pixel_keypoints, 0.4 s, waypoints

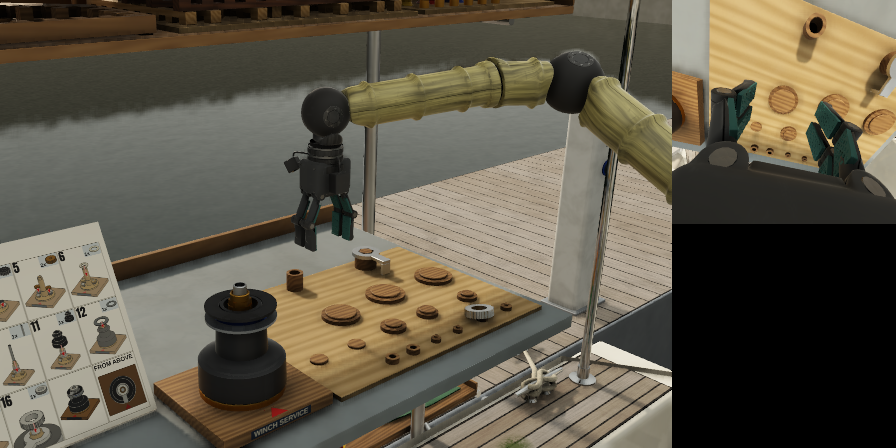R -21 21 1454, -2 94 34, 76 -21 62, 76. Camera 684, 1 -94 -34

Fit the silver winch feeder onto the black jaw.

R517427600498518600534503596
